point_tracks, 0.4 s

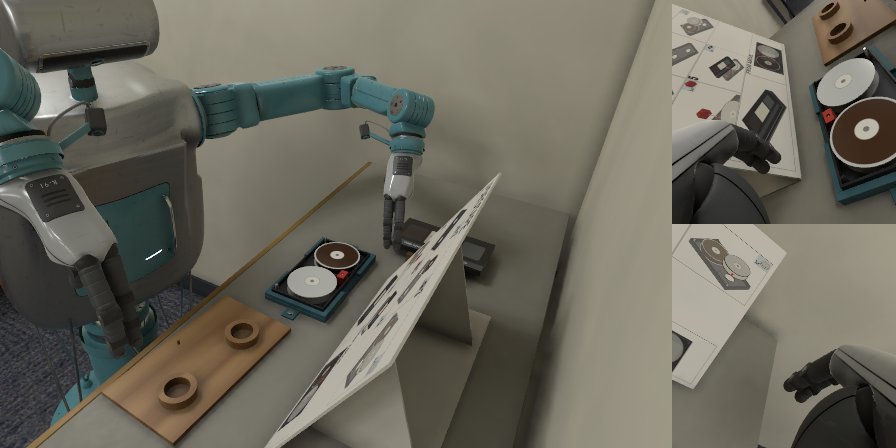R -232 81 481, -5 85 53, 70 40 -59, 96, tips 15 -12 123, 21 106 124, 4 106 125. L 106 3 933, -3 85 53, 12 -53 84, 96, tips 15 17 119, 21 -110 121, 4 -111 122. Base. Camera 1416, 5 -85 -53
0: (70.6, 198.9, 0.418)
1: (76.7, 277.6, 0.515)
2: (126.3, 337.0, 0.447)
3: (0.015, -0.012, 0.123)
4: (0.021, 0.106, 0.124)
5: (0.004, 0.106, 0.125)
10: (396.7, 167.8, 0.869)
11: (391.2, 209.4, 0.981)
12: (389.6, 241.7, 0.884)
13: (0.015, 0.017, 0.119)
14: (0.021, -0.110, 0.121)
15: (0.004, -0.111, 0.122)
base: (0.000, 0.000, 0.000)

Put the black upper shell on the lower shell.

0: (70.7, 199.2, 0.418)
1: (76.7, 277.9, 0.515)
2: (126.3, 337.4, 0.447)
10: (443.7, 168.6, 0.885)
11: (442.9, 211.8, 0.993)
12: (423.9, 238.7, 0.905)
13: (0.015, 0.019, 0.119)
14: (0.021, -0.112, 0.120)
15: (0.004, -0.113, 0.121)
